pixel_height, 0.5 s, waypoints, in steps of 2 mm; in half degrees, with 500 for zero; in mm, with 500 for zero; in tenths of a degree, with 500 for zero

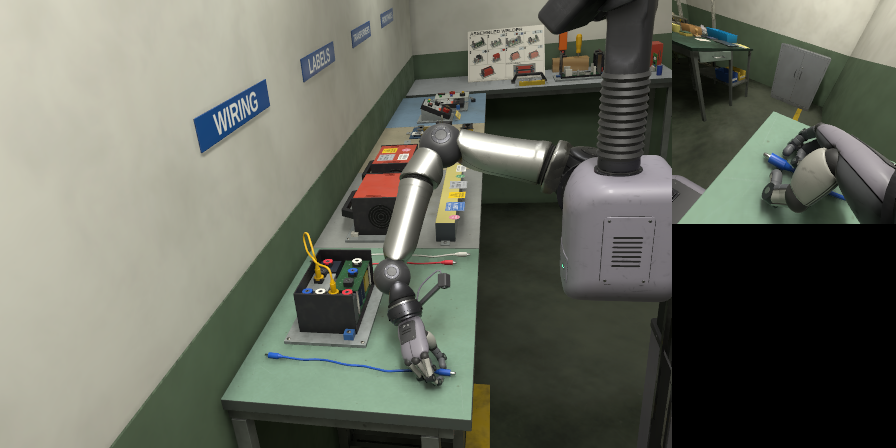R 112 674 815, 51 85 -16, -30 0 -95, 13, tips 14 21 90, 14 58 91, 5 37 62, -8 34 55. Base. Camera 1523, -5 40 91, 99 12 0

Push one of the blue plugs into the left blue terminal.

R443376424500500500491t501505500i501491500m500500500r500500500 B500500500
